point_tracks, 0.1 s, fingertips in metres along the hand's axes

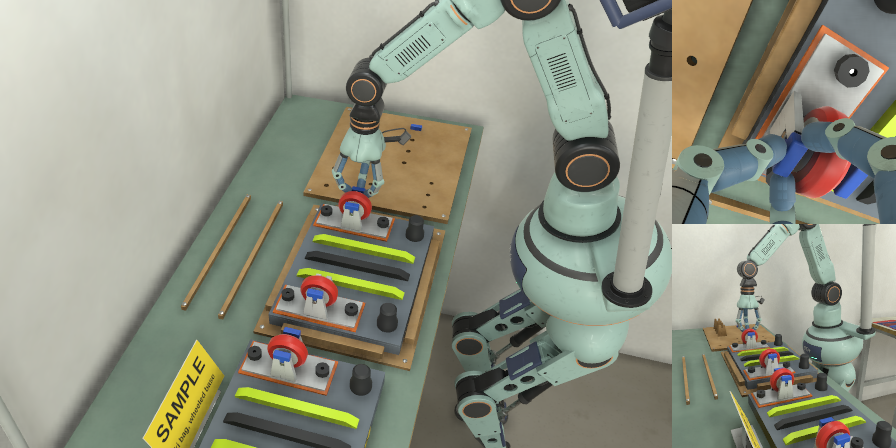R 52 -80 1515, -4 77 64, -30 60 -74, 20, tips 0 -7 145, 20 10 146, -22 11 146. Base. Camera 1074, 1 -73 -68
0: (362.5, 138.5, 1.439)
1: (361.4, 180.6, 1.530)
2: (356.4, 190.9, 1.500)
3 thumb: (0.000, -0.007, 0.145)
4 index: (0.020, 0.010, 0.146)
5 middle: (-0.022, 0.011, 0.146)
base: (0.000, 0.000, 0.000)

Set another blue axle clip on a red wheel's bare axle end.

0: (362.5, 138.5, 1.439)
1: (360.5, 182.4, 1.524)
2: (357.3, 188.9, 1.506)
3 thumb: (0.000, -0.005, 0.145)
4 index: (0.014, 0.008, 0.144)
5 middle: (-0.015, 0.009, 0.144)
